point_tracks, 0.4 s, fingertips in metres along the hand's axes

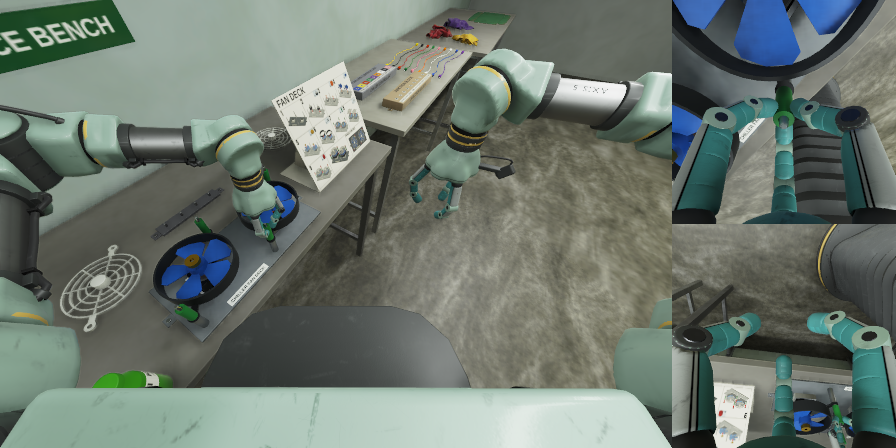R 224 -52 516, 0 62 79, -81 47 -37, 50, tips 0 -33 147, 29 17 147, -29 16 147. L -181 7 580, -2 62 78, 82 -44 37, 14, tips 0 15 146, 13 -7 146, -13 -7 146. Base. Head 0 52. Camera 582, 0 -62 -79
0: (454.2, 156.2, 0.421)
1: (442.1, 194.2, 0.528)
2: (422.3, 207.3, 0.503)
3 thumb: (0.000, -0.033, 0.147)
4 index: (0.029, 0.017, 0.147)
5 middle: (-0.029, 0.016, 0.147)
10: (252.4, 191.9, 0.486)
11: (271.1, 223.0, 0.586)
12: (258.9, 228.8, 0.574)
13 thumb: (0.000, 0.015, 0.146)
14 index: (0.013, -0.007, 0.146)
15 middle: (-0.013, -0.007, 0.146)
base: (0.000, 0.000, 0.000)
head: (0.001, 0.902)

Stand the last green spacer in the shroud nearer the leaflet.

0: (454.2, 156.1, 0.421)
1: (442.1, 194.2, 0.528)
2: (422.3, 207.3, 0.502)
3 thumb: (0.000, -0.034, 0.147)
5 middle: (-0.028, 0.016, 0.147)
10: (252.7, 193.8, 0.490)
11: (272.1, 223.8, 0.591)
12: (258.3, 230.4, 0.577)
13 thumb: (0.000, 0.018, 0.146)
14 index: (0.016, -0.009, 0.146)
15 middle: (-0.016, -0.009, 0.146)
